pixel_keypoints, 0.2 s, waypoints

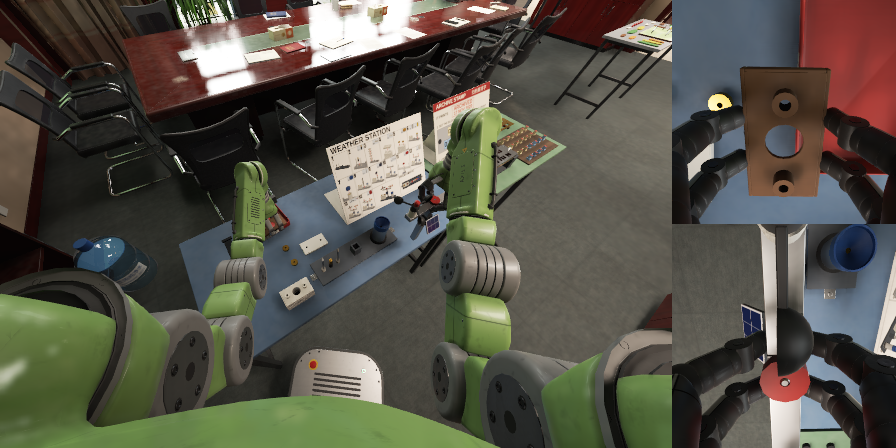R 299 -64 690, 0 56 83, -55 -69 47, 16, tips 19 -15 145, 18 17 145, -18 17 145, -18 -16 145. L -248 3 863, 1 57 82, -62 -64 45, 51, tips 18 34 146, 18 -34 146, -18 -33 146, -18 34 146. Base. Camera 808, 0 -56 -83

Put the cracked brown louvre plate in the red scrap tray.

R612424498599470503593464493t500538474i499447452m499448458r499551457 L416467537422489529428503539t500485496i500522494m500521495r500478495 B500500500
